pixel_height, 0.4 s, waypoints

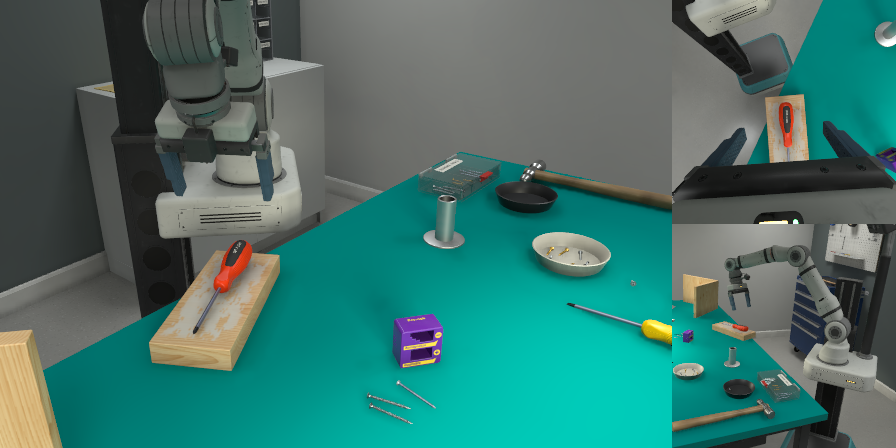R -149 292 742, 5 94 34, 99 0 -15, 110. Camera 457, 0 42 91, 100 0 0

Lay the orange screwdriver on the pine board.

done
